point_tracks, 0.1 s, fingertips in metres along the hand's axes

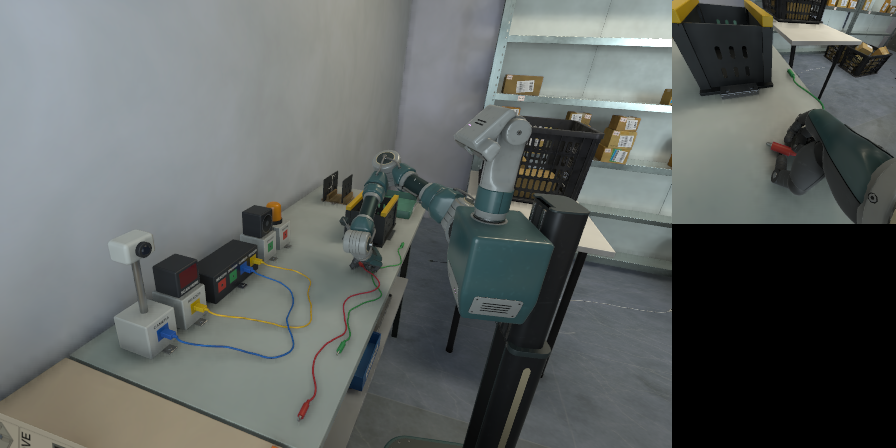R 85 148 1274, -31 63 72, 85 -16 50, 11, tips 17 29 106, 18 66 108, 7 44 74, -10 40 66, -21 39 60. Base. Camera 630, 5 -92 -39
0: (372.5, 245.5, 1.188)
1: (355.8, 266.5, 1.266)
2: (363.0, 264.6, 1.282)
3 thumb: (0.017, 0.029, 0.106)
4 index: (0.018, 0.066, 0.108)
5 middle: (0.007, 0.044, 0.074)
6 ring: (-0.010, 0.040, 0.066)
7 little: (-0.021, 0.039, 0.060)
base: (0.000, 0.000, 0.000)

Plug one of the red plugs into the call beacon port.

0: (372.1, 246.7, 1.192)
1: (355.4, 267.6, 1.270)
2: (362.7, 265.6, 1.285)
3 thumb: (0.018, 0.028, 0.106)
4 index: (0.018, 0.065, 0.107)
